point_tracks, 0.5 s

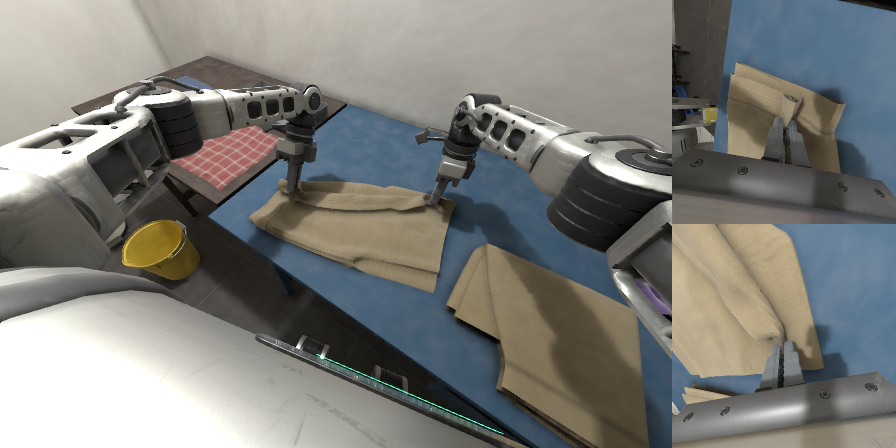R 256 -67 579, -9 72 69, 41 -61 68, 4. L -116 -100 595, -22 87 45, 37 -35 86, 5. Base. Head 20 55. Camera 1248, 0 -57 -82
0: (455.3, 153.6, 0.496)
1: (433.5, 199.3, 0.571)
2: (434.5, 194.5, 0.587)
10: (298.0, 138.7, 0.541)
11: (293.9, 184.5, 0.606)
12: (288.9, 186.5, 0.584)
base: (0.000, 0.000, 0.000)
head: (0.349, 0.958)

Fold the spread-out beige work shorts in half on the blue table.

0: (456.6, 155.4, 0.492)
1: (434.7, 200.8, 0.568)
2: (435.5, 196.7, 0.581)
10: (297.3, 139.4, 0.539)
11: (292.7, 185.5, 0.601)
12: (288.7, 187.1, 0.584)
